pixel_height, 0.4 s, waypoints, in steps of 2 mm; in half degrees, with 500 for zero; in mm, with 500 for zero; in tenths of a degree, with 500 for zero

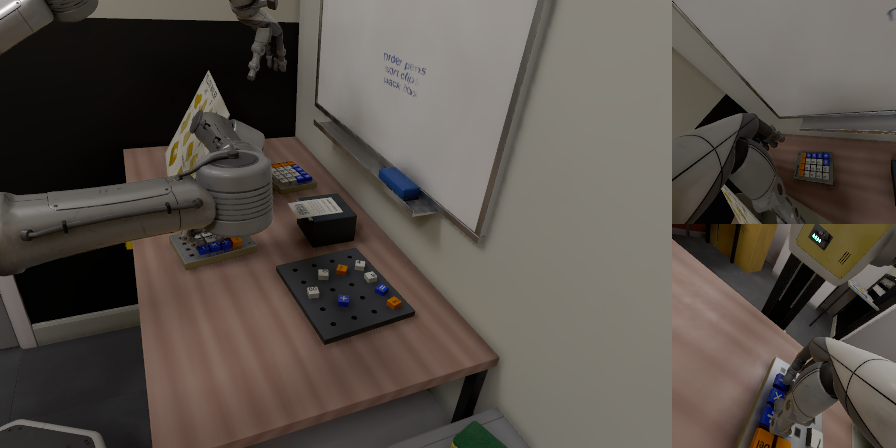R -231 581 857, 11 99 5, -88 12 -45, 12, tips 16 30 123, 18 69 122, 7 47 80, -10 43 71. L -141 265 1131, 0 100 0, -38 0 -92, 104, tips 9 10 133, 25 -112 135, 6 -113 135, -11 -113 131. Base. Camera 1379, 4 51 86, 100 -8 0

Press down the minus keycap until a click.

R210247392500500500501t500500500i499503503m500500499r500500500 L267069557 B500500500
